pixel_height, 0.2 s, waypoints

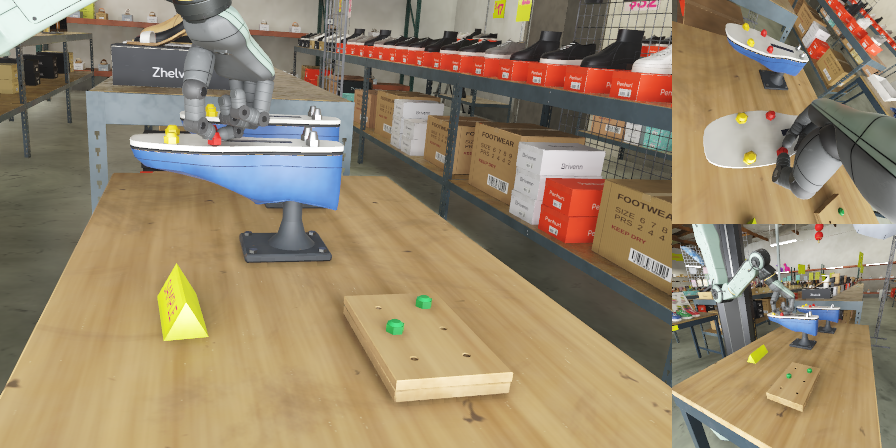R -143 136 780, -9 99 -12, 53 15 83, 2, tips 22 40 128, 24 71 131, 8 52 89, -13 48 79. Base. Camera 297, 2 29 96, 100 -6 0

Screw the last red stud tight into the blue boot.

R215142160500540499498t501508496i502490495m500499496r500500496 B500500500
